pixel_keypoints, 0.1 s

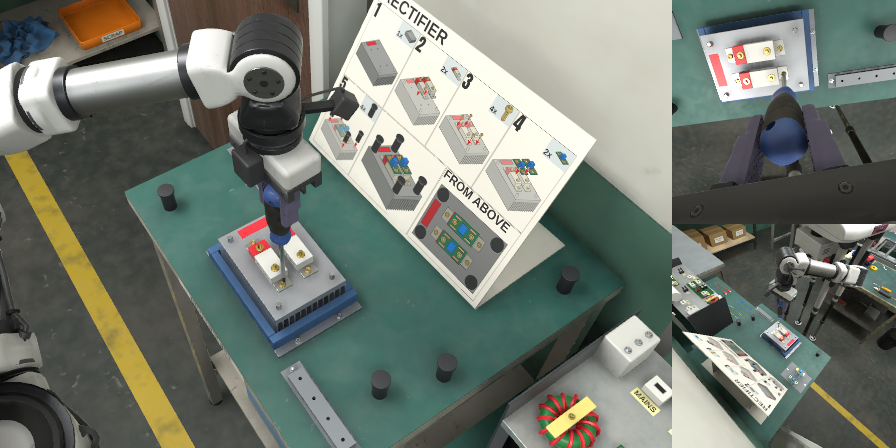R -69 -23 847, -1 60 80, 62 63 -46, 33. Base. Camera 906, 0 -60 -80

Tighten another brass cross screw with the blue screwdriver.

R435365501423462491457476510 B500500500
